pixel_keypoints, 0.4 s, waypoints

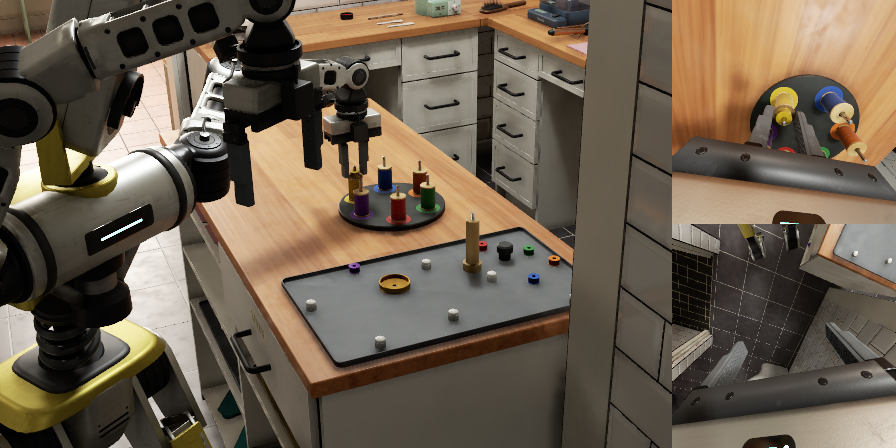R -63 -55 1085, 5 90 43, 60 -37 71, 110. L 38 -114 2009, 5 90 43, 92 -21 33, 30. Base. Camera 848, -5 -90 -43

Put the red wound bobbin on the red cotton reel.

L528311477541392477519398477 B500500500
